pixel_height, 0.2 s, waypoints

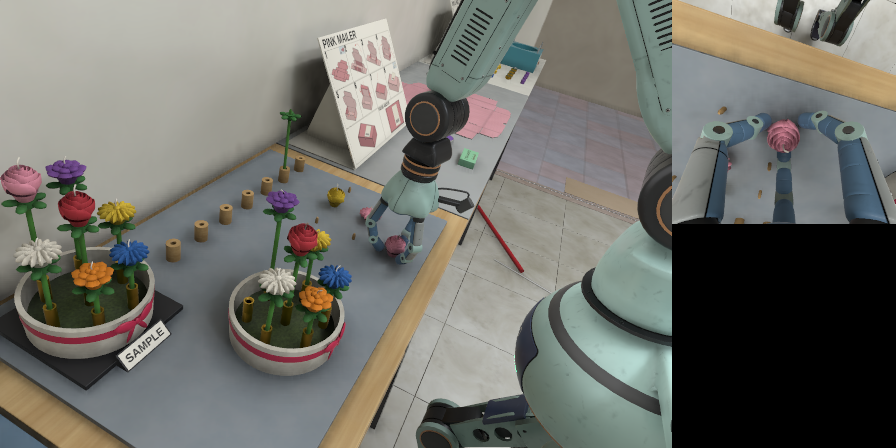R 196 482 675, 0 100 0, -64 0 -77, 35, tips 0 -25 147, 23 14 147, -22 13 147. Base. Camera 512, 10 55 83, 98 -18 0

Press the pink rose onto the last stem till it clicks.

R394246030500500500490t500505500i497498500m505497500 B500500500
